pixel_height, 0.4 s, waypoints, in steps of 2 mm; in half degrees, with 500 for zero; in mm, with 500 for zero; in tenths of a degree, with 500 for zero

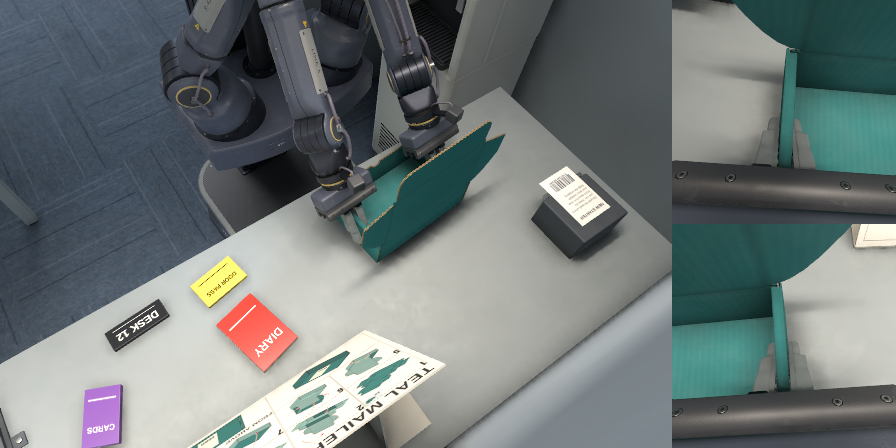R 55 894 469, 36 81 -47, -79 0 -61, 9. L 228 902 613, 38 79 -48, -79 0 -62, 9. Base. Camera 1689, 1 88 48, 100 -1 0

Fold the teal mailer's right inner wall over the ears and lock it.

R360235393500500499499 L441175393498500498491 B500500500
